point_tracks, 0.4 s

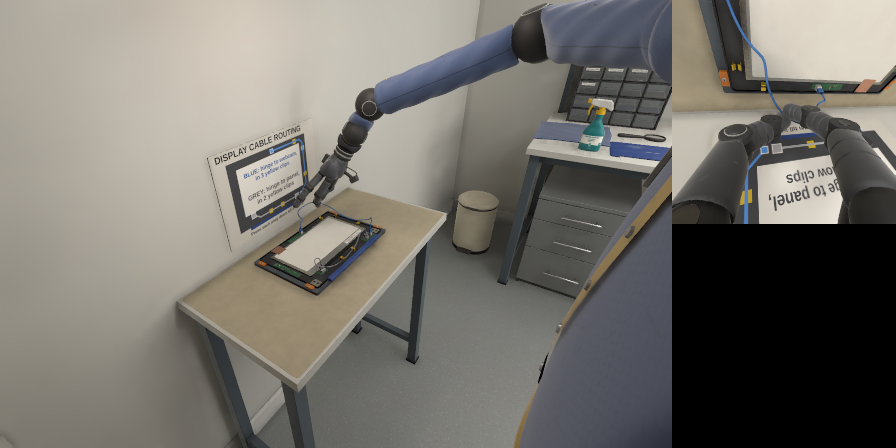R -64 -83 1179, -46 73 51, -49 28 -83, 32, tips 0 -2 177, 15 8 176, -15 97 175. Base. Camera 1468, -5 -85 -52
0: (332.3, 170.0, 1.118)
1: (320.2, 196.8, 1.201)
2: (312.0, 200.1, 1.158)
3: (0.000, -0.002, 0.177)
4: (0.015, 0.008, 0.176)
5: (-0.015, 0.097, 0.175)
base: (0.000, 0.000, 0.000)

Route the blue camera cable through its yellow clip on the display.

0: (337.1, 171.3, 1.140)
1: (323.6, 196.5, 1.222)
2: (316.8, 198.2, 1.194)
3: (0.000, 0.001, 0.175)
4: (0.015, 0.006, 0.176)
